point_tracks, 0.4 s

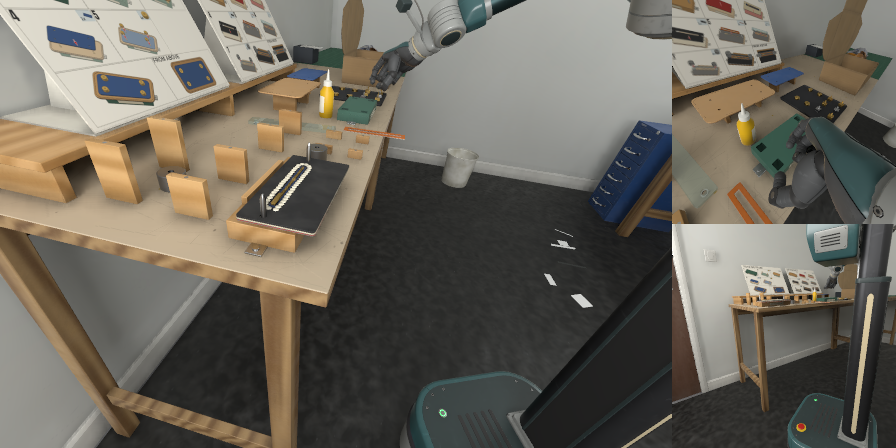R 102 -368 846, -56 73 40, -21 -59 78, 23, tips 16 20 106, 17 73 107, 6 44 74, -10 40 66, -21 39 60. Base. Camera 1075, 8 -82 -57
0: (401.4, 44.3, 0.798)
1: (375.1, 88.7, 0.829)
2: (370.3, 84.7, 0.862)
3: (0.016, 0.020, 0.106)
4: (0.017, 0.073, 0.107)
5: (0.006, 0.044, 0.074)
6: (-0.010, 0.040, 0.066)
7: (-0.021, 0.039, 0.060)
base: (0.000, 0.000, 0.000)

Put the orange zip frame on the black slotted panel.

0: (403.9, 49.4, 0.756)
1: (384.3, 100.5, 0.808)
2: (383.1, 96.2, 0.842)
3: (0.016, 0.021, 0.106)
5: (0.006, 0.044, 0.075)
6: (-0.010, 0.040, 0.067)
